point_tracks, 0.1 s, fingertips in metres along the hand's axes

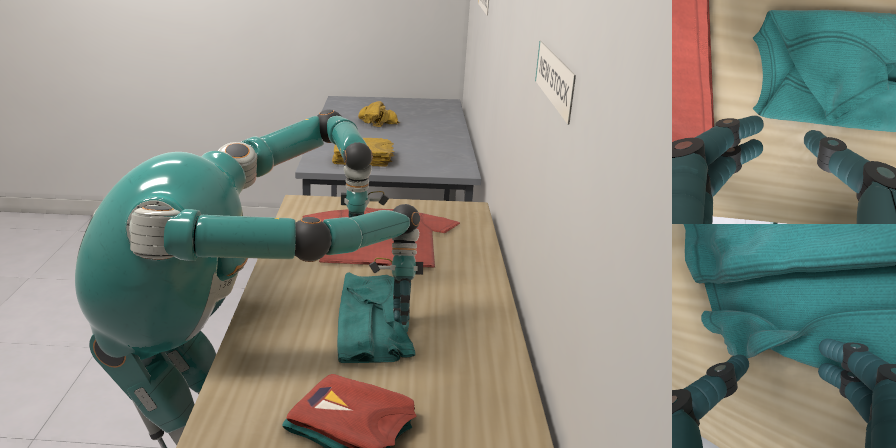R 160 222 1783, -2 100 -4, 2 4 100, 59, tips 0 -39 145, 12 38 146, -12 38 146. L 53 42 1991, -1 92 40, -2 40 -92, 34, tips 0 26 145, 12 -25 146, -12 -26 147. Base. Camera 945, 1 -92 -39
0: (402.9, 265.4, 1.788)
1: (403.1, 317.0, 1.743)
2: (400.7, 314.2, 1.822)
3 thumb: (0.000, -0.039, 0.145)
4 index: (0.012, 0.038, 0.146)
5 middle: (-0.012, 0.038, 0.146)
10: (355.9, 197.1, 1.943)
11: (355.0, 243.1, 1.966)
12: (354.9, 234.7, 2.015)
13 thumb: (0.000, 0.026, 0.145)
14 index: (0.012, -0.025, 0.146)
15 middle: (-0.012, -0.026, 0.147)
base: (0.000, 0.000, 0.000)

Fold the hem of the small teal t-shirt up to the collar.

0: (402.5, 267.8, 1.776)
1: (402.6, 319.8, 1.731)
2: (400.3, 316.8, 1.811)
10: (355.8, 197.3, 1.942)
11: (354.9, 243.3, 1.965)
12: (354.8, 234.8, 2.015)
14 index: (0.012, -0.026, 0.146)
15 middle: (-0.012, -0.025, 0.147)
